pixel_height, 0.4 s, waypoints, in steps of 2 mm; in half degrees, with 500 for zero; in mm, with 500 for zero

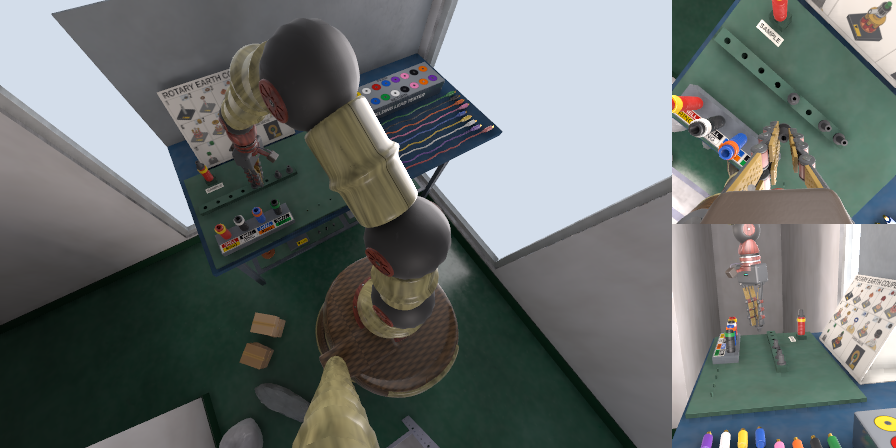R -269 735 509, -9 99 4, 30 -1 95, 14. Camera 1737, 0 91 41, 100 0 0

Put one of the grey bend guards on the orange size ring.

R250198525505540511494
